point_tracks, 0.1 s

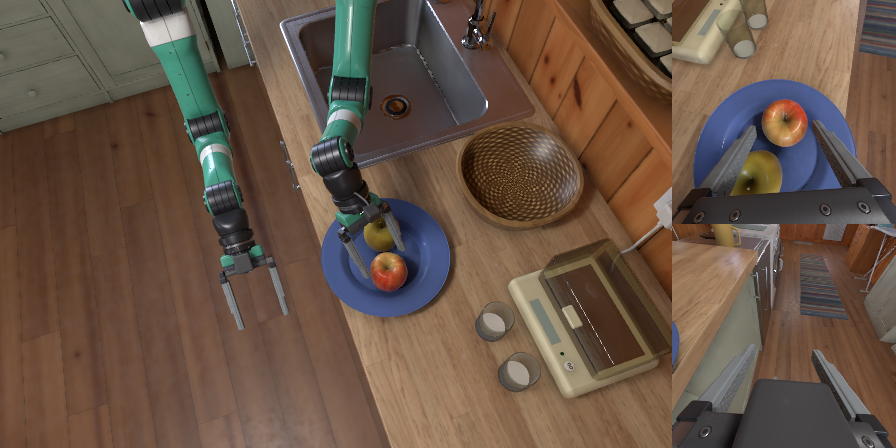R -145 182 1026, 30 95 11, -95 31 -9, 80. L 93 69 1034, 41 76 50, -78 58 -23, 80. Base. Camera 1940, -6 -45 -89
0: (242.7, 257.7, 1.014)
1: (286.0, 306.9, 1.031)
2: (237.4, 323.1, 1.022)
10: (358.5, 210.7, 0.974)
11: (362.6, 272.4, 1.022)
12: (400.9, 242.8, 1.045)
base: (0.000, 0.000, 0.000)

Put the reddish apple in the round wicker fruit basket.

0: (242.7, 257.7, 1.014)
1: (286.0, 306.8, 1.031)
2: (237.4, 323.1, 1.022)
10: (364.7, 222.8, 0.989)
11: (367.8, 282.8, 1.038)
12: (405.4, 253.5, 1.062)
